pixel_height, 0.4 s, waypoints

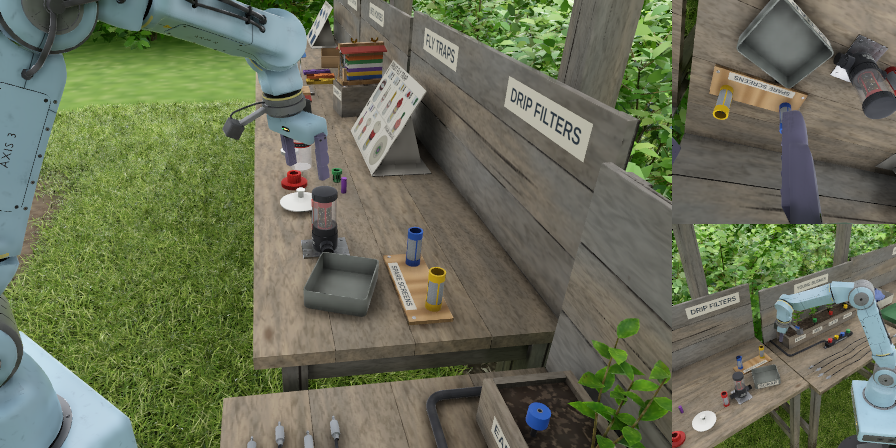R -71 339 828, 10 99 9, -69 0 73, 72. Camera 669, 0 49 87, 100 -1 0

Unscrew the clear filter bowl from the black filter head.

R289169249503506497500
